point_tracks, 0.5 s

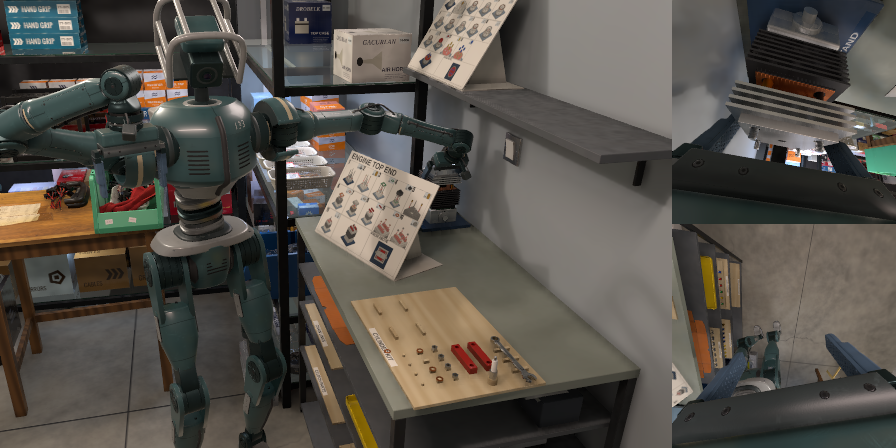R -414 -78 1240, -1 92 40, -82 22 -53, 110. L 361 -171 2097, -18 43 89, -96 10 -25, 108. Base. Camera 842, 1 -92 -40
0: (125.7, 127.4, 1.193)
1: (163.8, 179.2, 1.275)
2: (100.4, 190.8, 1.206)
10: (451.6, 155.3, 1.990)
11: (422.2, 175.0, 2.081)
12: (456.2, 172.0, 2.113)
base: (0.000, 0.000, 0.000)

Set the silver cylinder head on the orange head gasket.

0: (125.1, 127.6, 1.193)
1: (163.2, 179.4, 1.274)
2: (99.8, 191.0, 1.206)
10: (451.5, 156.0, 1.990)
11: (423.4, 175.5, 2.082)
12: (454.8, 172.7, 2.111)
